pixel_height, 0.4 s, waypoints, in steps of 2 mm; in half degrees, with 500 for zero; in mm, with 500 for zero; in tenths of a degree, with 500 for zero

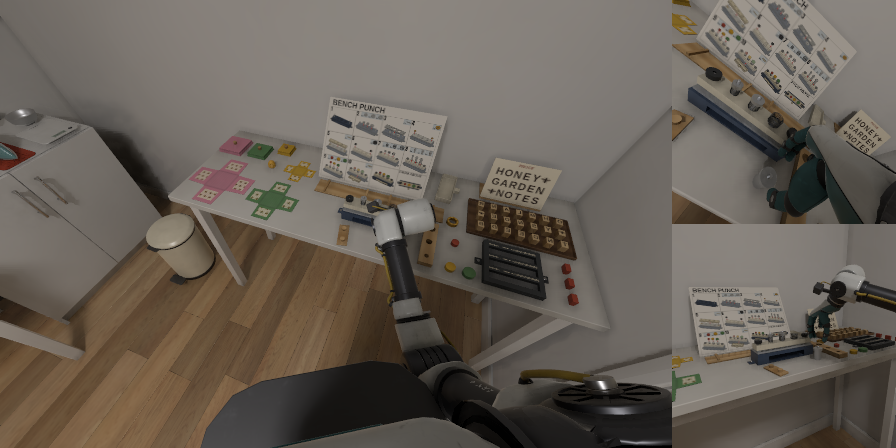R 200 630 492, 1 100 3, 34 -3 94, 47, tips 15 15 124, 23 77 126, 6 77 126, -10 40 66, -21 39 59. Base. Camera 1517, 0 77 64, 100 0 0

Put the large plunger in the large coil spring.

R400232438500500500499t500501500i501500500m500500500r499500500l500501500
